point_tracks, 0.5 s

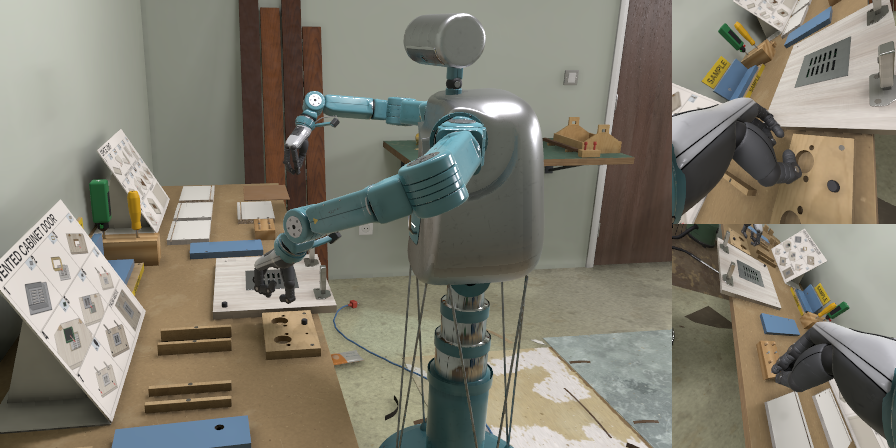R -122 -168 1990, -1 96 29, -58 22 -78, 0, tips 8 40 123, 20 47 125, 3 51 126. L -127 162 1332, 1 95 31, 80 18 -57, 14, tips 17 -27 107, 17 -67 108, 7 -43 74. Base. Camera 602, 1 -96 -29
0: (295.8, 130.9, 1.956)
1: (297.9, 168.8, 1.998)
2: (293.9, 169.8, 1.982)
3: (0.008, 0.040, 0.123)
4: (0.020, 0.047, 0.125)
5: (0.003, 0.051, 0.126)
10: (271.6, 246.4, 1.295)
11: (280.2, 302.2, 1.323)
12: (268.2, 298.2, 1.342)
13: (0.017, -0.027, 0.107)
14: (0.017, -0.067, 0.108)
15: (0.007, -0.043, 0.074)
base: (0.000, 0.000, 0.000)

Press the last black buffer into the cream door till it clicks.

0: (295.8, 131.0, 1.956)
1: (298.0, 168.8, 1.998)
2: (293.9, 169.8, 1.982)
3: (0.008, 0.042, 0.123)
5: (0.003, 0.049, 0.125)
10: (301.9, 257.7, 1.278)
11: (309.0, 314.7, 1.303)
12: (296.0, 310.5, 1.322)
14: (0.018, -0.067, 0.108)
